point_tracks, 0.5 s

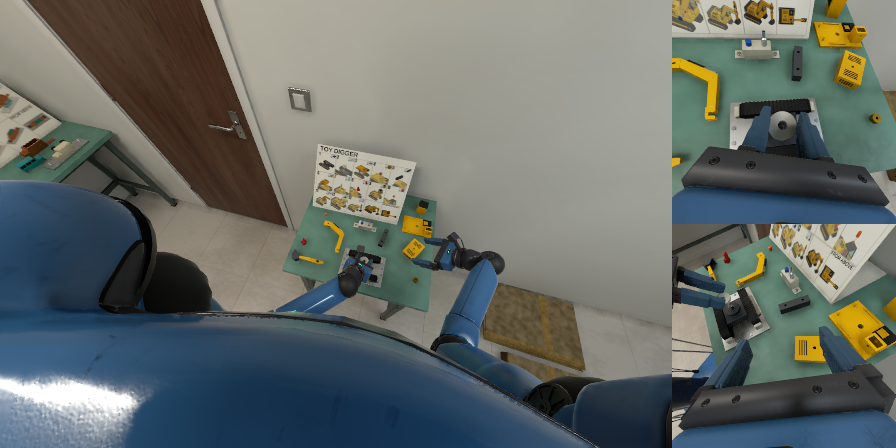R 329 103 855, -62 -7 78, 59 -70 40, 94. L 112 143 886, 36 -19 91, 86 44 -25, 38. Base. Camera 933, 0 -49 -87
0: (453.6, 256.0, 0.761)
1: (414.4, 261.6, 0.832)
2: (427.4, 239.1, 0.878)
10: (355.0, 270.6, 0.777)
11: (370.0, 262.6, 0.879)
12: (357.0, 255.6, 0.893)
base: (0.000, 0.000, 0.000)

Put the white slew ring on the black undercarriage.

10: (354.9, 271.4, 0.790)
11: (368.7, 262.9, 0.894)
12: (357.8, 257.0, 0.906)
